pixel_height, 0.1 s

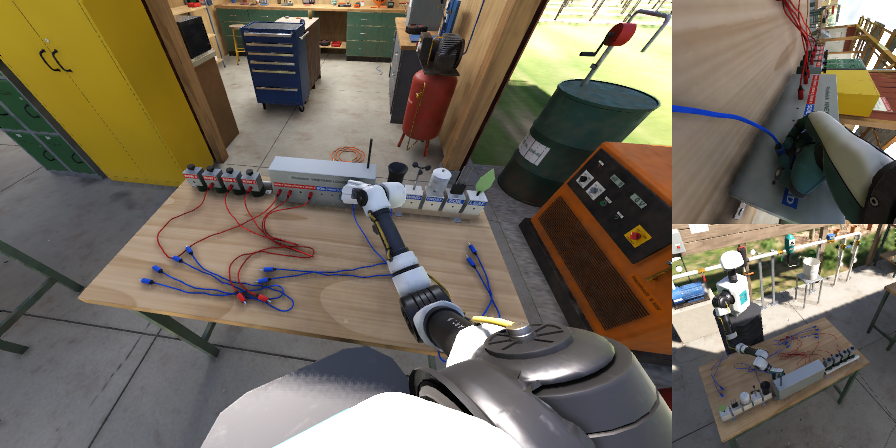R 66 574 632, 10 68 72, -99 0 14, 2, tips 16 35 106, 18 58 107, 7 45 63, -10 43 56, -22 42 51. Base. Head -22 48. Camera 635, 0 75 66, 100 0 0

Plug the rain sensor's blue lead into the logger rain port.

R353197057500500499498t504524484i505478486m500500500r500500500l501499500 B500500500
